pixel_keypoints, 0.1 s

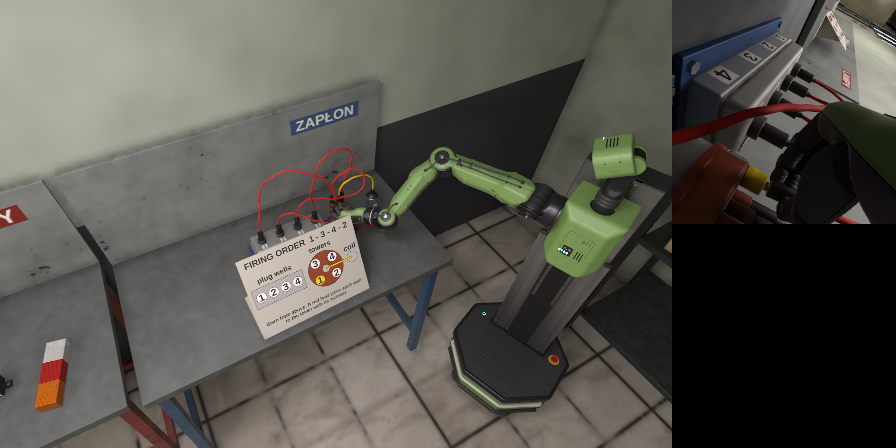R 4 -65 1668, -51 -52 69, -85 41 -31, 8, tips 6 35 123, 22 58 125, 6 58 126, -10 43 56. Base. Camera 1348, -1 -67 -75

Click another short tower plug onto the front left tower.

R517500505502476504499478506t514536482i498482492m499480489r500500500 B500500500
